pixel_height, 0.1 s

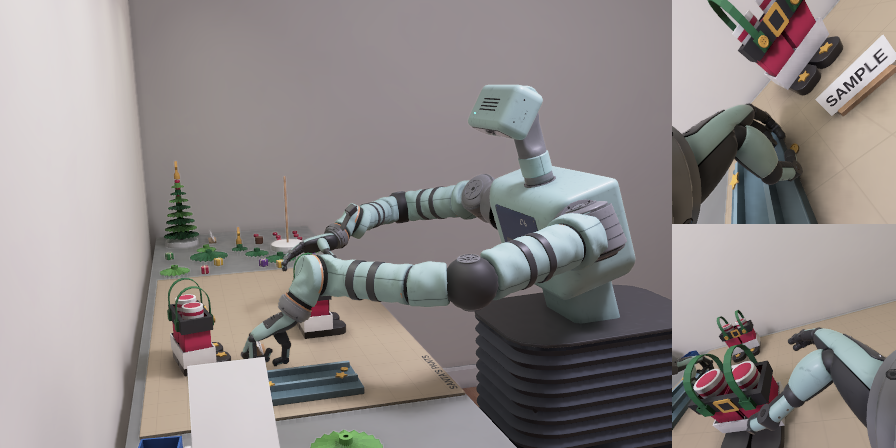R -75 409 1526, -8 45 -89, -99 2 10, 81, tips 13 -20 98, 18 99 98, 3 99 100. L -147 519 1199, -2 100 -1, 97 2 26, 11, tips 15 -23 90, 15 -56 92, 5 -37 63. Base. Camera 539, -1 20 98, 100 3 0

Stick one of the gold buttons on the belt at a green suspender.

R309264131t500499500i500500500m500500500 L266370015500500500499t500500500i500500500m500500499 B500500500
